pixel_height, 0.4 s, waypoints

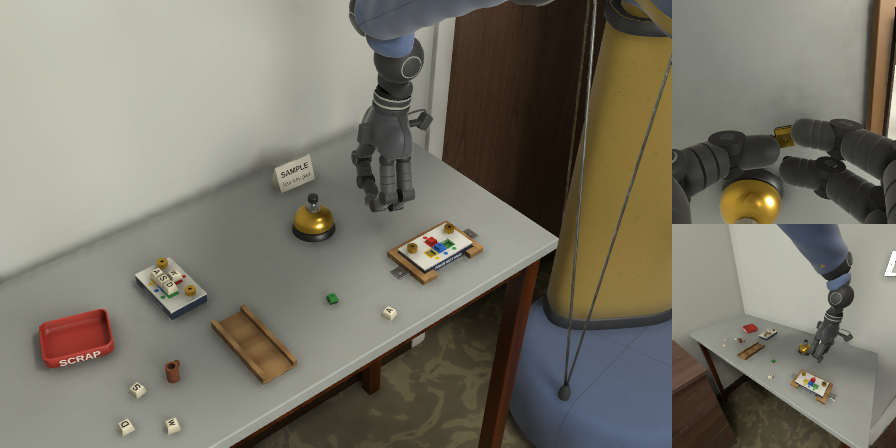R 65 873 1114, -11 99 -7, 45 -2 -89, 3, tips 0 -15 159, 15 14 161, -15 7 158. Camera 919, 0 64 77, 100 0 0

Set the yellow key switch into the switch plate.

R408220058499501499497t500504498i500494497m500500500
